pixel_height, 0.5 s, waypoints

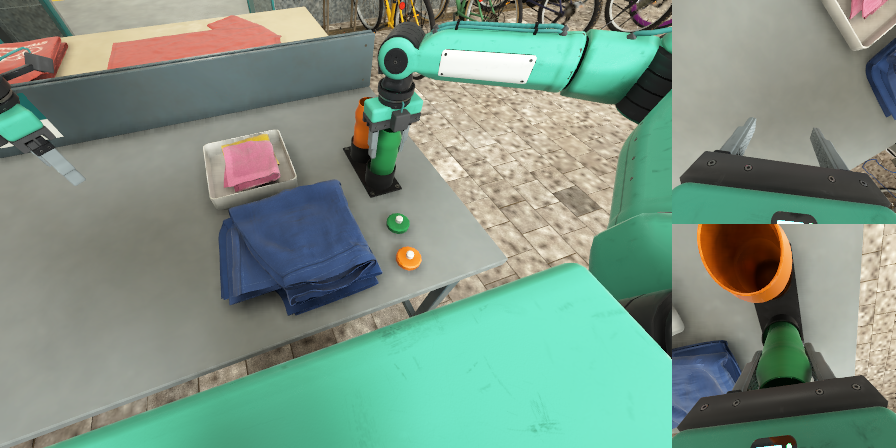R 117 431 519, 1 100 -2, 94 -1 33, 59. L -497 356 375, 1 100 0, 84 -1 -55, 81. Base. Camera 540, 0 82 58, 100 0 0

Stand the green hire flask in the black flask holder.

R384147109501500498497 L061167185 B500500500
